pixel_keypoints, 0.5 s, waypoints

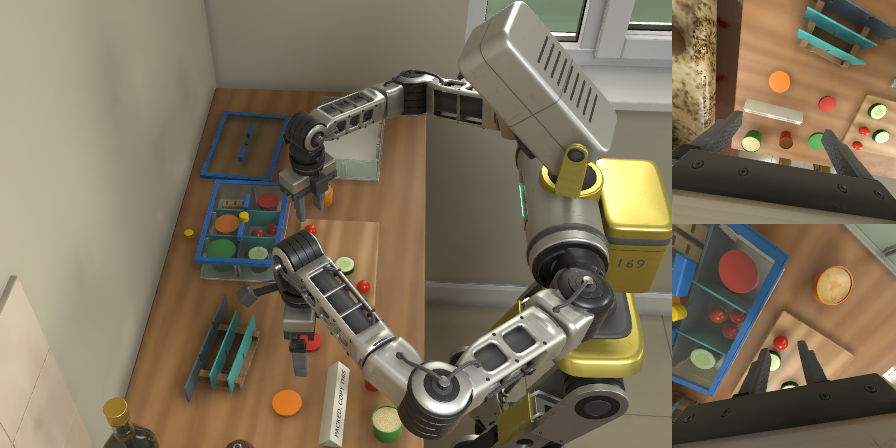R -53 -30 1736, 2 69 72, 76 -48 44, 38. L -52 191 1391, 2 69 72, 7 -72 69, 110. Base. Camera 1305, -2 -69 -72

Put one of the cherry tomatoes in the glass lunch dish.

R470419498462493499483473498 L465602500 B500500500
